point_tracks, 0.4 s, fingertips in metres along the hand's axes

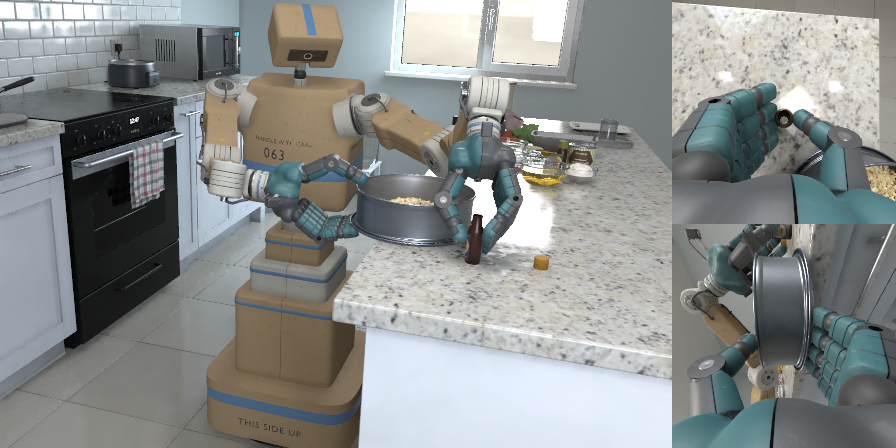R 34 -46 1329, 98 18 -9, -14 94 33, 74, tips 0 -51 180, 43 48 184, 14 48 184, -14 48 184, -43 48 184. L 243 12 1131, -14 94 -31, -98 -10 15, 21, tips 0 26 181, 43 -21 184, 14 -21 184, -14 -21 184, -43 -21 184. Camera 1324, 4 -95 -31
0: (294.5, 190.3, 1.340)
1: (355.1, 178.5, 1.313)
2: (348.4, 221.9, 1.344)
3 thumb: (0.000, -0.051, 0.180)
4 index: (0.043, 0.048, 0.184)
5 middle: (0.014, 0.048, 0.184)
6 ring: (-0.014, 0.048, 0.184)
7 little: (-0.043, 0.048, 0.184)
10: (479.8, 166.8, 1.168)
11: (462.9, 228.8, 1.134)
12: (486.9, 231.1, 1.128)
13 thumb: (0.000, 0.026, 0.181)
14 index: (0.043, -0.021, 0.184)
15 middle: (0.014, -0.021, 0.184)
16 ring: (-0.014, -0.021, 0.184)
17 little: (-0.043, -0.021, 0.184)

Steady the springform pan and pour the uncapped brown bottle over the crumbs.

0: (294.4, 190.6, 1.340)
1: (354.4, 181.8, 1.316)
2: (349.1, 218.3, 1.341)
3 thumb: (0.000, -0.036, 0.179)
4 index: (0.043, 0.041, 0.183)
5 middle: (0.014, 0.041, 0.183)
6 ring: (-0.014, 0.041, 0.183)
7 little: (-0.043, 0.041, 0.183)
10: (480.2, 162.0, 1.165)
11: (468.5, 224.5, 1.131)
12: (482.1, 225.8, 1.127)
13 thumb: (0.000, 0.012, 0.175)
14 index: (0.043, -0.014, 0.181)
15 middle: (0.014, -0.013, 0.181)
16 ring: (-0.014, -0.013, 0.181)
17 little: (-0.043, -0.014, 0.181)
